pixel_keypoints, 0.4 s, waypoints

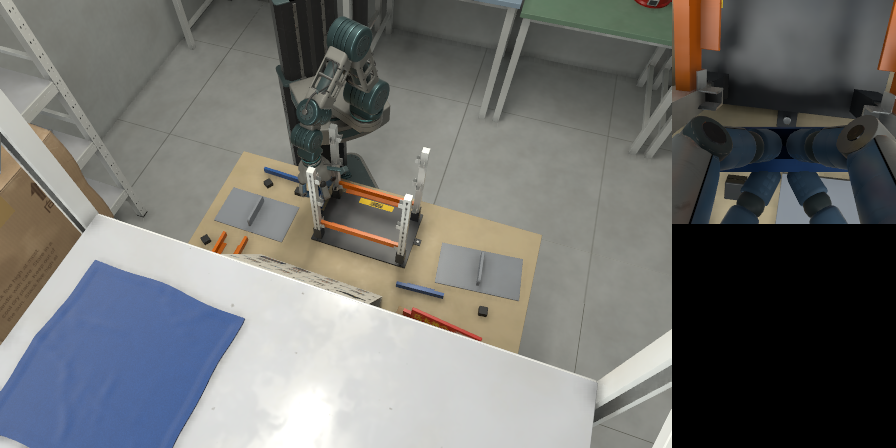R -53 -102 1674, 11 54 83, -85 48 -20, 14, tips 0 -16 157, 16 0 156, 0 17 156, -17 0 157. Base. Camera 1481, -4 -53 -85

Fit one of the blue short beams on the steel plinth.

R480420497488452496483456498t500512494i483501491m498481489r520500488
